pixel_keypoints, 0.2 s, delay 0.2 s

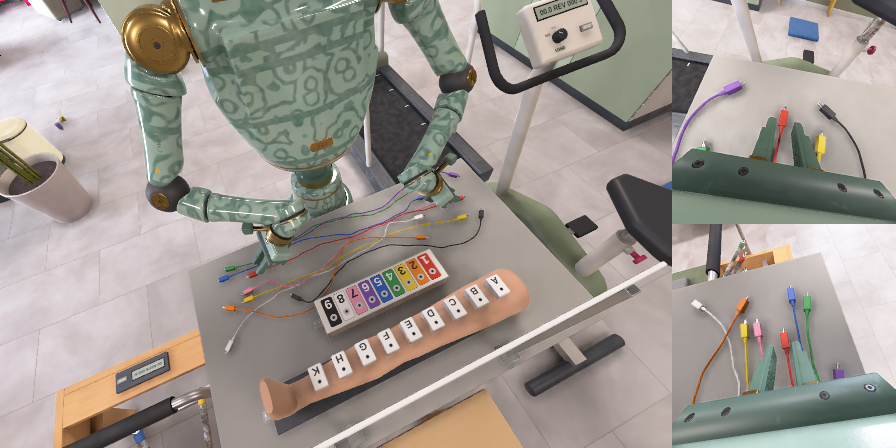R -215 116 882, -52 67 53, -42 -74 52, 23. L 356 -88 957, 72 15 67, 33 78 -53, 23. Base. Camera 825, -9 -54 -84

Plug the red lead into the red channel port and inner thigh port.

R437524506422574507418555507 L598442511622464510615449510 B500500500
